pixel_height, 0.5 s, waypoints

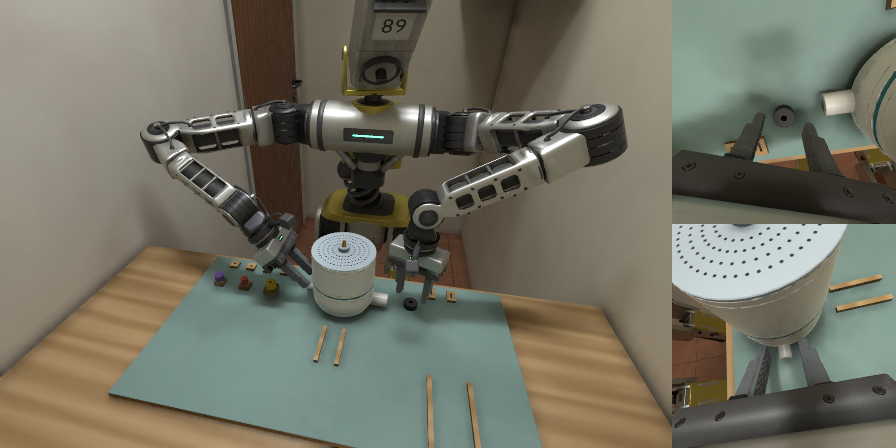R -63 515 600, 66 74 -14, -20 0 -98, 36. L 171 526 561, 0 100 1, -82 0 58, 47. Base. Camera 583, 0 53 85, 100 -1 0

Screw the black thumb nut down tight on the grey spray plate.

R306275068500500500500 L410296042500498500494 B500500500
